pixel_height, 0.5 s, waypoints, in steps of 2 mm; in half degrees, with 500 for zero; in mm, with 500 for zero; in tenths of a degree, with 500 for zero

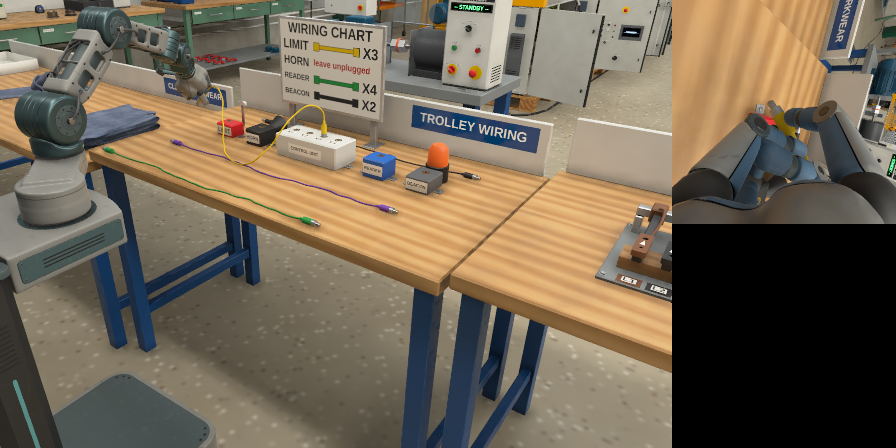R -457 472 1849, 5 67 74, 83 -44 34, 0, tips 0 21 129, 14 0 156, 0 -19 96, -16 0 157. Base. Camera 1468, 0 46 89, 100 0 0

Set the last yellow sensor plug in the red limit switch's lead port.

R221099487491473425500t500507492i484500491m500495503r516501492 B500500500
